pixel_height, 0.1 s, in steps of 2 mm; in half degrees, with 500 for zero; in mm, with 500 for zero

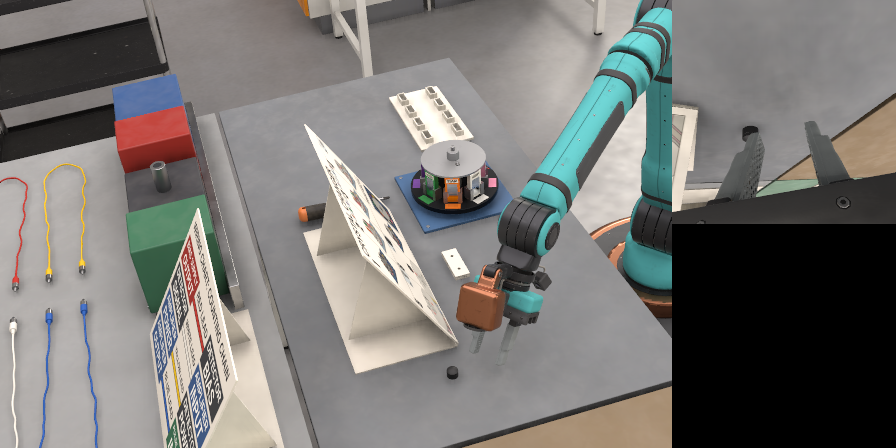R 125 1134 1041, -36 82 -44, 77 0 -64, 40. Camera 2041, -7 62 78, 99 12 0

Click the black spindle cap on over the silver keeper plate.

R476349457496516504500
